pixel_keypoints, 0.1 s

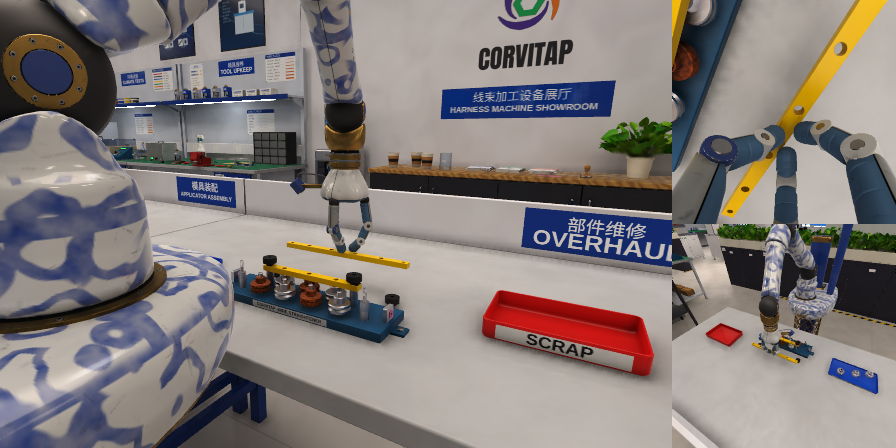R 16 41 779, -1 98 21, 52 -18 83, 12, tips 0 -8 147, 14 10 147, -13 10 147. Base. Camera 1111, 0 -98 -22

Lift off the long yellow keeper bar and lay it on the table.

R509467518506558525511554512t500517489i494487495m505487495 B500500500
